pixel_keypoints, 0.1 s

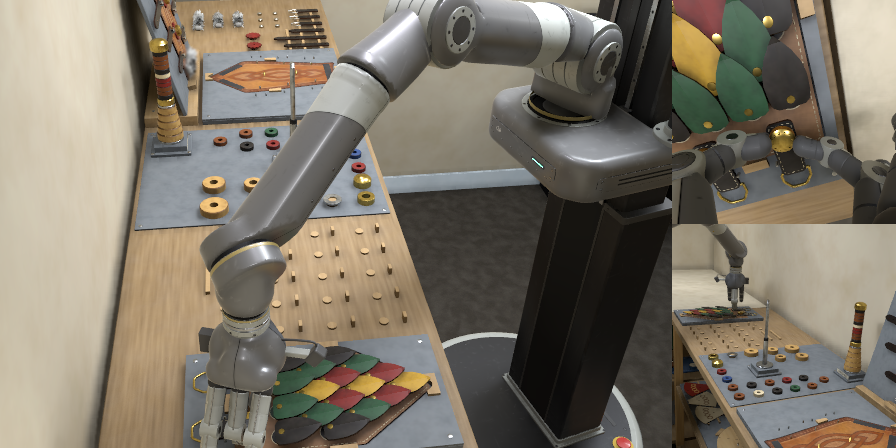R -117 273 1030, -2 84 54, -21 53 -82, 20, tips 0 -25 158, 30 115 164, 0 19 160, -30 114 166. Base. Camera 861, 2 -81 -59

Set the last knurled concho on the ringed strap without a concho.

R412698502419778500412807503t500502500i500500500m500498499r500505496 B500500500
